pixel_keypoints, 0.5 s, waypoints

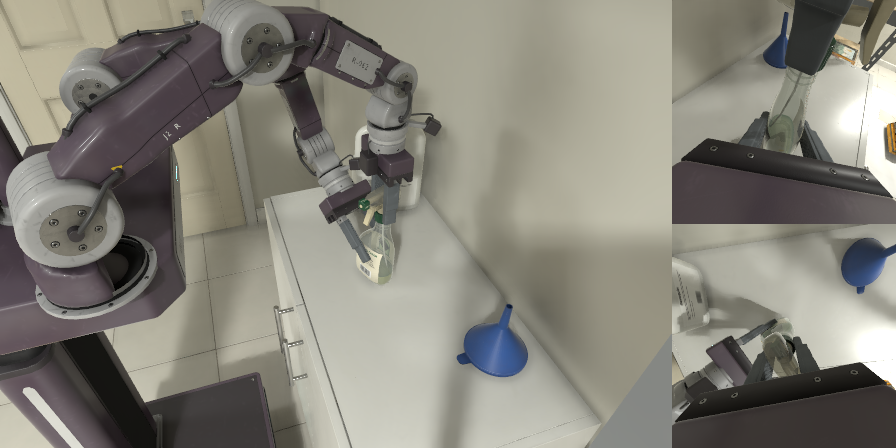R 92 -25 870, 3 77 63, 38 57 -72, 33. L 84 56 957, 49 87 -7, -79 41 -45, 50. Camera 1529, -3 -77 -64

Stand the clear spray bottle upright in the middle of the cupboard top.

R549400500553471494540488509 L511465501528547503549529498
